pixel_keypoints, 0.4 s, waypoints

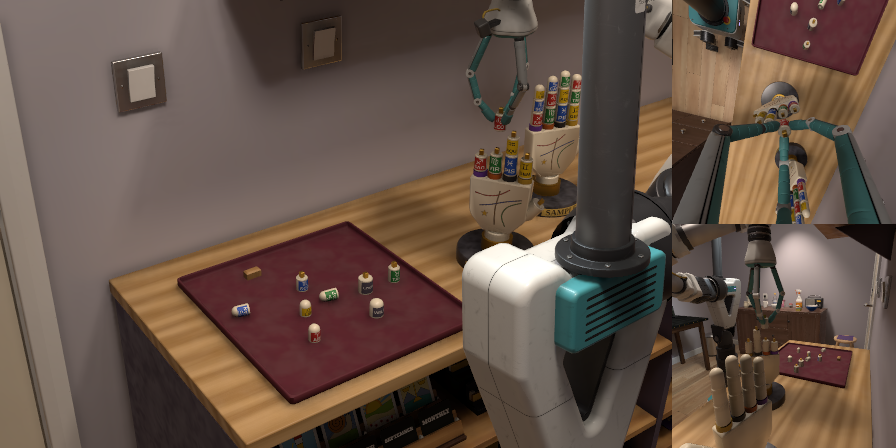R 276 -181 1530, 0 87 49, -32 -47 82, 13, tips 0 -13 198, 12 7 199, -11 7 199. Base. Camera 873, -1 -87 -49

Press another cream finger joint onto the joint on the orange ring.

R668249501665355505659348497t500517494i477486490m524486489 B500500500
